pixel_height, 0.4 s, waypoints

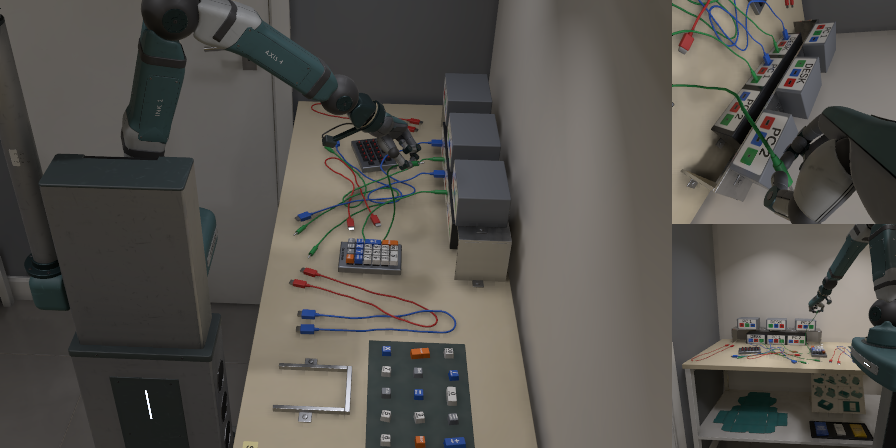R 165 933 1438, 58 71 -40, 43 16 89, 1, tips 18 34 107, 19 53 108, 7 45 63. Base. Camera 1184, 0 60 80, 100 0 0

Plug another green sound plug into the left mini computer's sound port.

R408125294496482509499t501512493i504484488m500500500 B500500500
